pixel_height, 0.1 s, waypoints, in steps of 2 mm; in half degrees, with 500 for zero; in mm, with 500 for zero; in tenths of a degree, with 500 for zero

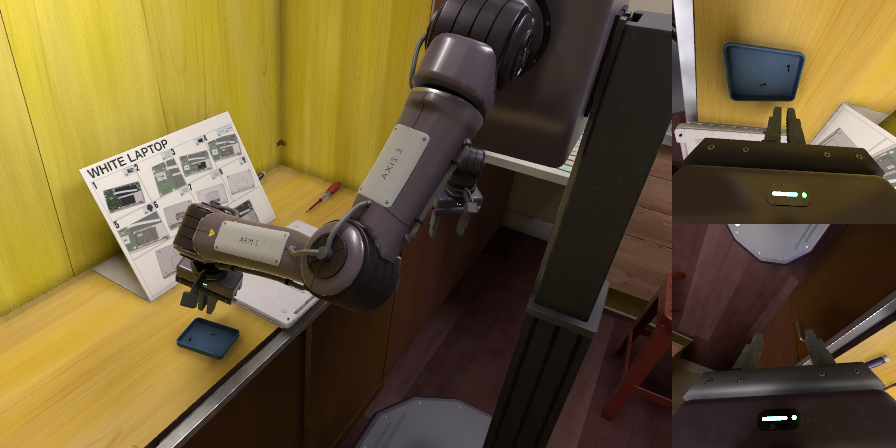R 307 685 1069, -3 99 17, -98 0 -18, 60. L -218 688 768, -18 95 27, -93 -25 26, 7. Base. Camera 1501, 3 54 84, 100 -5 0

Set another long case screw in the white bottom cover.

R446229408 L205311405477565504501 B500500500
